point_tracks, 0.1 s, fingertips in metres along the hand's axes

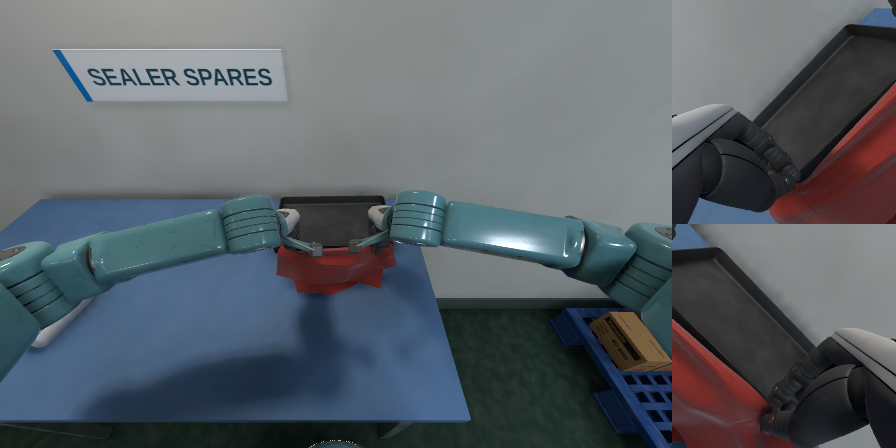R 88 47 565, 0 67 75, -9 -74 66, 0, tips 15 36 125, 22 50 125, 4 52 126. L -95 54 558, 0 66 75, -3 75 -66, 0, tips 14 -54 120, 20 -58 125, 3 -62 124. Base. Head 0 46. Camera 1347, 0 -70 -72
0: (382.4, 205.1, 0.476)
1: (375.9, 247.9, 0.559)
2: (374.2, 240.7, 0.572)
3 thumb: (0.015, 0.036, 0.125)
4 index: (0.022, 0.050, 0.125)
5 middle: (0.004, 0.052, 0.126)
10: (283.3, 208.8, 0.468)
11: (290.7, 251.5, 0.551)
12: (292.0, 244.1, 0.564)
13 thumb: (0.014, -0.054, 0.120)
14 index: (0.020, -0.058, 0.125)
15 middle: (0.003, -0.062, 0.124)
base: (0.000, 0.000, 0.000)
head: (0.001, 0.802)

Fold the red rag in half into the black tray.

0: (378.8, 195.7, 0.504)
1: (372.9, 236.8, 0.589)
2: (371.4, 230.0, 0.602)
3 thumb: (0.019, 0.071, 0.108)
4 index: (0.018, 0.029, 0.114)
5 middle: (0.005, 0.040, 0.119)
10: (284.7, 198.8, 0.497)
11: (291.7, 240.1, 0.582)
12: (292.9, 233.2, 0.595)
13 thumb: (0.019, -0.073, 0.109)
14 index: (0.020, -0.039, 0.116)
15 middle: (0.004, -0.057, 0.122)
head: (0.003, 0.802)
